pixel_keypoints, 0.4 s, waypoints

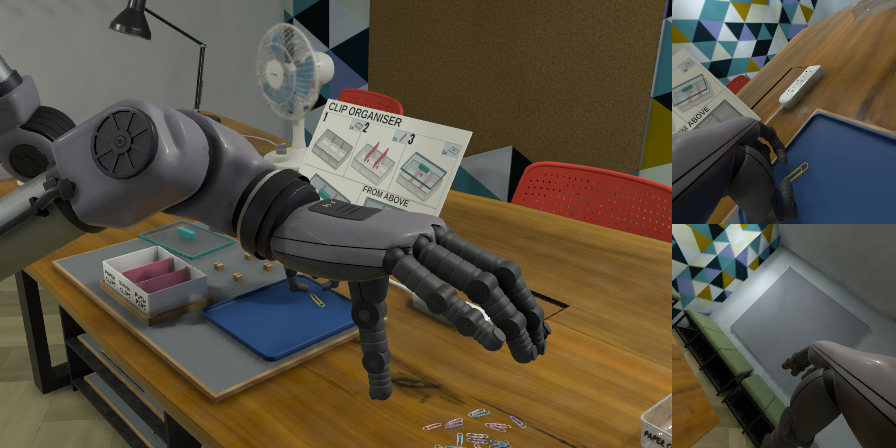R 76 89 465, 45 89 -1, 78 -40 -49, 96, tips 15 -12 123, 26 105 124, 5 106 125, -16 106 122, -40 102 103. L -37 117 1219, 0 93 36, -92 14 -37, 9, tips 15 -29 109, 22 -64 110, 5 -44 74, -11 -40 66, -27 -38 59. Base. Camera 589, 0 -93 -37

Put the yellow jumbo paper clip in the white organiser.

R532459501 L477519505471616506485611504t500500500i500500500m500500499r500500500l500500499 B500500500
